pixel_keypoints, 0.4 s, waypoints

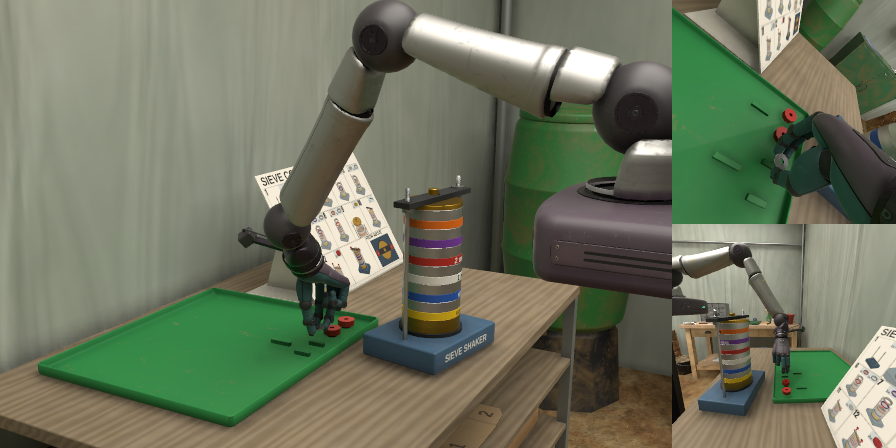R -34 179 1460, 0 97 23, 50 -20 84, 16, tips 15 30 124, 24 60 125, 7 62 126, -10 41 59, -21 40 53. Base. Camera 551, 0 -97 -23

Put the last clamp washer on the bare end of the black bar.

R480548499477647503483641495t501507498i500497499m500496499r500500499l500501499 B500500500
